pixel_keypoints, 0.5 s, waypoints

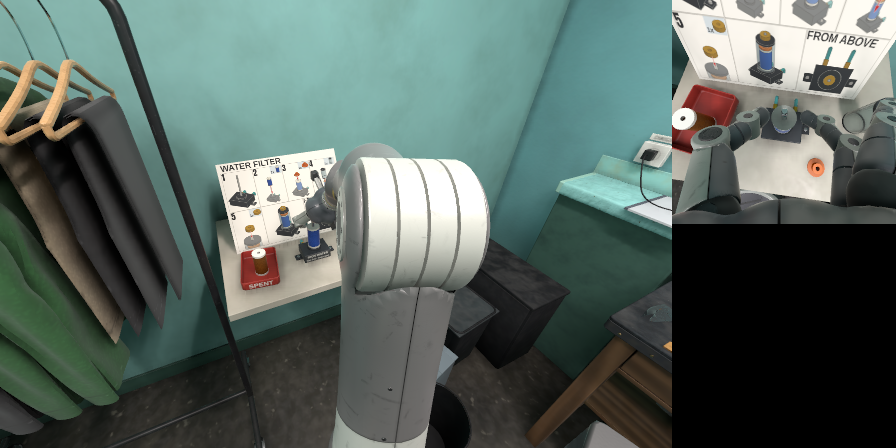R -68 -10 854, -34 29 90, 87 -27 41, 42, tips 0 -32 175, 30 122 160, 0 33 178, -30 125 157. Base. Head -41 33. Camera 601, 0 -83 -55

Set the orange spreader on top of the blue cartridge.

R494477477477511477493506469t500502500i500503497m500496500r500500501 B500500500 E501500
